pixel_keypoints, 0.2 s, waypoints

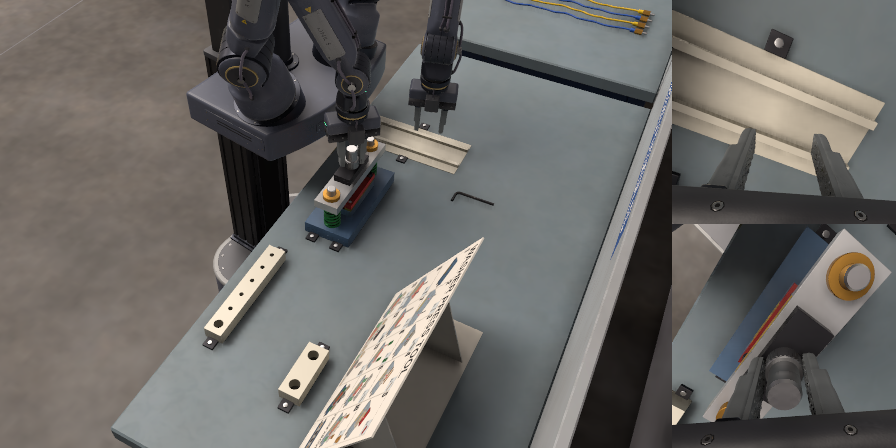R 34 -143 1515, 0 68 74, 97 -17 15, 32. L 229 -241 1704, 0 67 74, 98 13 -12, 48. Base. Camera 1165, 0 -68 -74

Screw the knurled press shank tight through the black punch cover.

R515336500510400504519402496 L597293500 B500500500
